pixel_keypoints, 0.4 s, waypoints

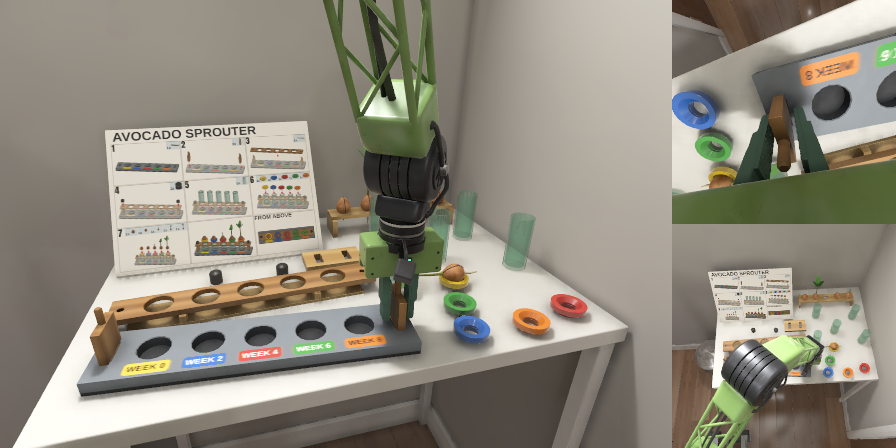R 94 144 602, 1 92 40, -99 8 -15, 26. Base. Camera 402, -1 -92 -40

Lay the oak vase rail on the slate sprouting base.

R560466455571577457541580460 B500500500
